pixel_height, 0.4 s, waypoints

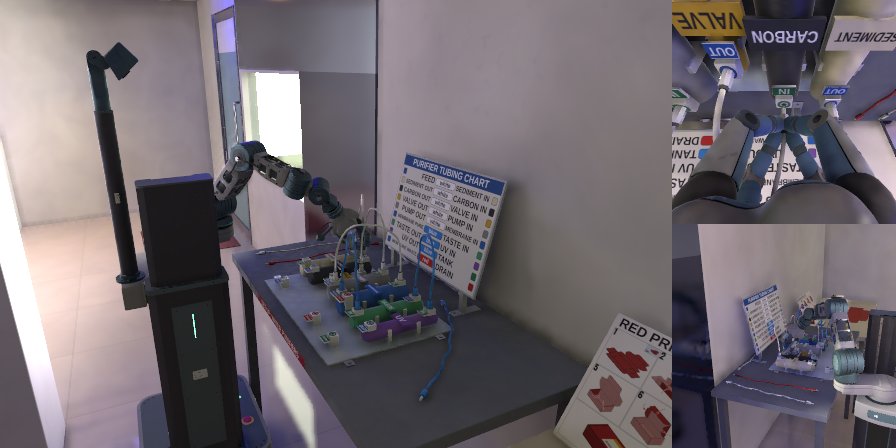R 80 605 1587, 54 80 26, 22 -43 88, 8, tips 0 -12 157, 11 0 157, 0 15 158, -15 0 158. Base. Camera 728, -1 32 95, 100 2 0

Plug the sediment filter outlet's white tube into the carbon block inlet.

R361246112500500500492t500503499i495500497m500493497r509500496
